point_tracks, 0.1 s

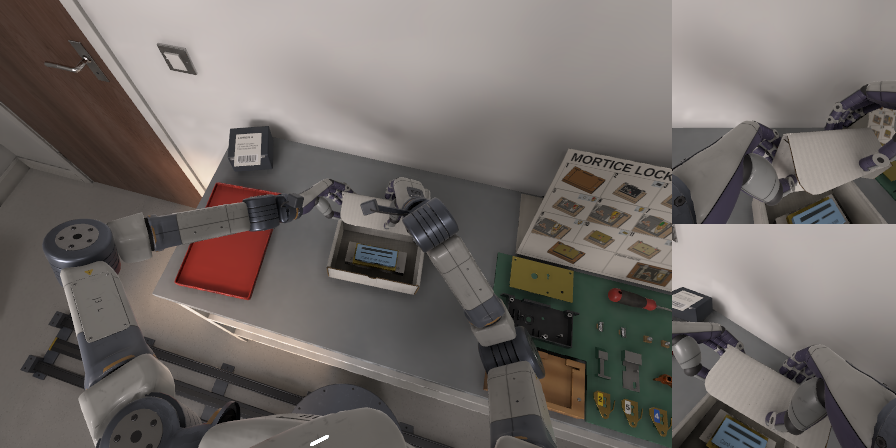R 121 -35 833, -20 32 93, 16 -92 36, 56, tips 14 9 125, 21 80 126, 4 80 126, -13 81 121, -27 82 109. L 34 -37 896, 80 42 43, -28 89 -35, 29, tips 14 -26 124, 22 -69 125, 4 -70 124, -12 -68 122, -28 -69 110. Base. Camera 946, -4 -44 -90
0: (409.1, 185.3, 0.722)
1: (386.9, 223.2, 0.819)
2: (390.6, 192.5, 0.846)
3: (0.014, 0.009, 0.125)
4: (0.021, 0.080, 0.126)
5: (0.004, 0.080, 0.126)
6: (-0.013, 0.081, 0.121)
7: (-0.027, 0.082, 0.109)
10: (307.8, 184.5, 0.845)
11: (346.3, 216.5, 0.888)
12: (351.7, 198.8, 0.905)
13: (0.014, -0.026, 0.124)
14: (0.022, -0.069, 0.125)
15: (0.004, -0.070, 0.124)
16: (-0.012, -0.068, 0.122)
17: (-0.028, -0.069, 0.110)
base: (0.000, 0.000, 0.000)

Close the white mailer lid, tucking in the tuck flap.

0: (409.5, 182.7, 0.727)
1: (386.5, 222.2, 0.820)
2: (389.6, 194.2, 0.850)
3: (0.015, 0.014, 0.125)
5: (0.004, 0.079, 0.126)
6: (-0.012, 0.081, 0.121)
10: (305.0, 185.0, 0.845)
11: (342.8, 220.1, 0.885)
12: (350.0, 196.4, 0.908)
13: (0.015, -0.012, 0.124)
14: (0.021, -0.074, 0.125)
15: (0.004, -0.074, 0.125)
16: (-0.012, -0.076, 0.122)
17: (-0.028, -0.077, 0.110)
